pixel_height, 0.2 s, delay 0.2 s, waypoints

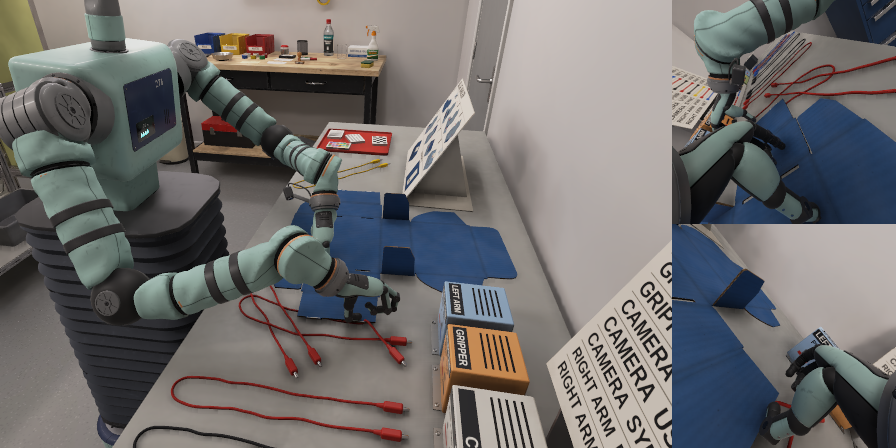R 73 518 557, 23 97 1, 97 -23 6, 25, tips 14 13 91, 13 65 92, 5 36 62. L -27 519 721, 0 100 -3, -11 3 99, 53, tips 14 8 103, 13 -79 106, 5 -36 62. Base. Camera 532, 0 50 86, 100 -1 0

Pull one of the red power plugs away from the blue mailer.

R374320008500500500499t500500500i500501500m500500500 L321268000503500501485t503496500i500504500m500500500 B500500500
